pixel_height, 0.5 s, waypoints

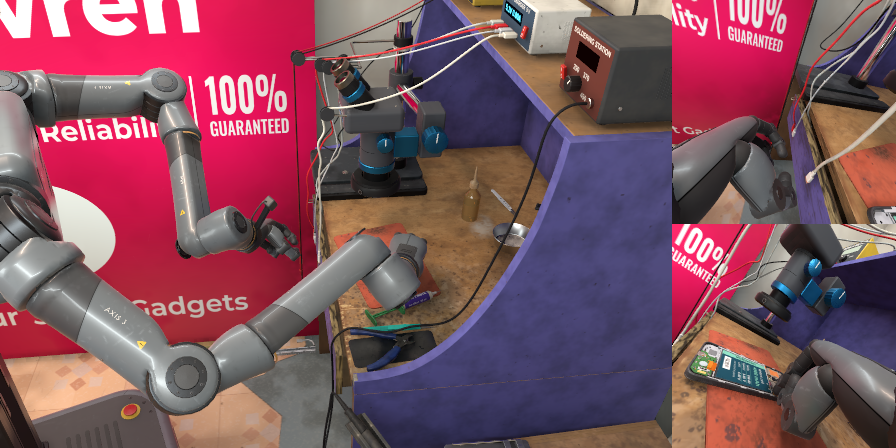R 129 766 925, 11 88 47, 30 -48 82, 0, tips 24 44 81, 24 49 124, 6 44 75, -13 41 67. L -82 805 1029, 73 68 8, 29 -21 -93, 10, tips 17 -28 107, 26 -65 109, 6 -44 75, -13 -40 67. Base. Camera 887, 0 58 81, 100 0 0

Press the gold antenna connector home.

R393264121498500501500t500500500i500497499m500500500r500499500 L296249081500500500499t500500500i500500500m500500500r500500500 B500500500
